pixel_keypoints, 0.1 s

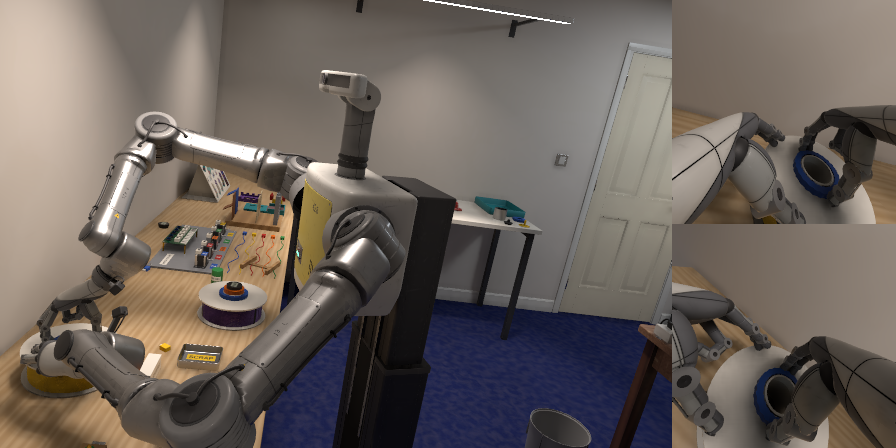R -584 258 1114, -14 96 26, -97 -8 -22, 76, tips 11 5 134, 26 96 136, 8 98 135, -11 44 63. L -565 275 1055, -34 30 89, 94 7 33, 104, tips 9 8 133, 25 -113 135, 7 -113 136, -11 -44 71. Base. Camera 1513, 14 -95 -27

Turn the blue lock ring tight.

R237598498253679482222665517t502532497i498486500m499485498r500500498 L224690500263695499200696501t501498500i500499500m498502500r500500499 B500500500
